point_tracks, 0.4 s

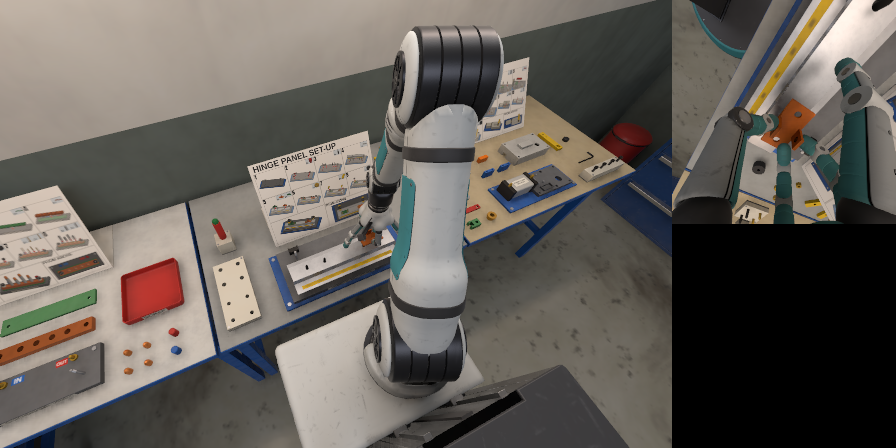R 117 32 941, 0 57 82, -11 -82 56, 29, tips 0 -24 146, 89 -29 145, 15 21 147, -11 14 143, -91 -30 145. Base. Head -23 55. Camera 918, 0 -57 -82
0: (376.1, 210.5, 0.842)
1: (373.3, 239.7, 0.927)
2: (370.5, 226.8, 0.955)
3: (0.000, -0.024, 0.146)
4: (0.089, -0.029, 0.145)
5: (0.015, 0.021, 0.147)
6: (-0.011, 0.014, 0.143)
7: (-0.091, -0.030, 0.145)
base: (0.000, 0.000, 0.000)
head: (-0.409, 0.968)

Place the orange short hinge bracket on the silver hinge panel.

0: (375.6, 214.1, 0.857)
1: (372.5, 240.6, 0.946)
2: (370.7, 231.6, 0.965)
3: (0.000, -0.017, 0.143)
5: (0.010, 0.011, 0.142)
6: (-0.010, 0.014, 0.143)
